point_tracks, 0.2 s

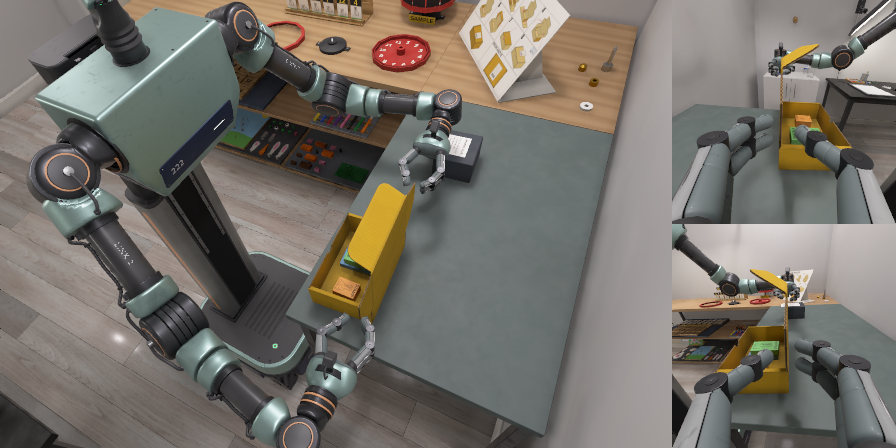R 34 193 817, 39 -66 64, 92 25 -30, 23, tips 0 -20 145, 12 20 147, -12 20 146. L 190 -98 1007, -41 85 -34, -89 -30 33, 23, tips 0 20 145, 12 -20 147, -12 -20 146. Base. Camera 1764, -11 -58 -81
0: (328.0, 379.2, 0.740)
1: (342.5, 319.6, 0.823)
2: (363.4, 326.7, 0.810)
3: (0.000, -0.020, 0.145)
4: (0.012, 0.020, 0.147)
5: (-0.012, 0.020, 0.146)
10: (432.0, 142.2, 1.047)
11: (406.4, 179.2, 1.014)
12: (423.7, 184.1, 0.999)
13: (0.000, 0.020, 0.145)
14: (0.012, -0.020, 0.147)
15: (-0.012, -0.020, 0.146)
base: (0.000, 0.000, 0.000)

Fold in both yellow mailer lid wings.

0: (331.9, 365.8, 0.752)
1: (347.0, 309.1, 0.835)
2: (365.2, 314.8, 0.823)
3: (0.000, -0.016, 0.144)
4: (0.012, 0.015, 0.146)
5: (-0.012, 0.016, 0.145)
10: (427.5, 147.8, 1.036)
11: (402.9, 186.2, 1.002)
12: (417.9, 190.2, 0.989)
13: (0.000, 0.016, 0.144)
14: (0.012, -0.015, 0.146)
15: (-0.012, -0.016, 0.145)
